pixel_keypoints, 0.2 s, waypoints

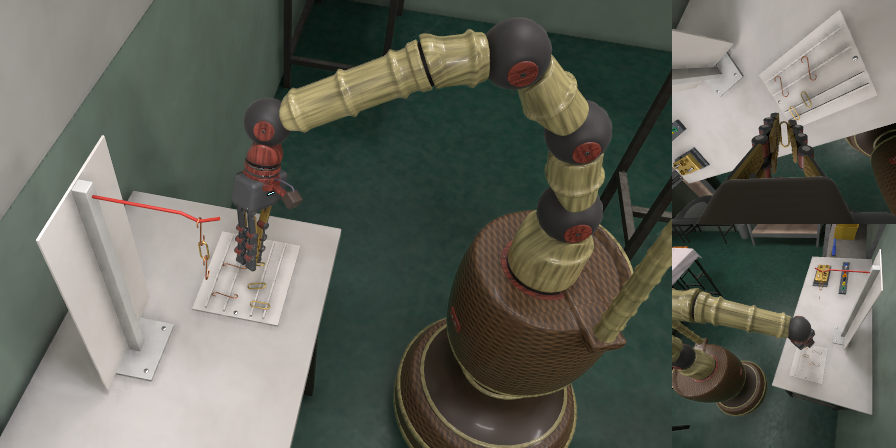R -161 60 1237, -17 84 52, 62 -32 72, 14. Base. Camera 1138, 6 -64 -76

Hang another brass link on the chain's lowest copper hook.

R416457489405547483417541478 B500500500
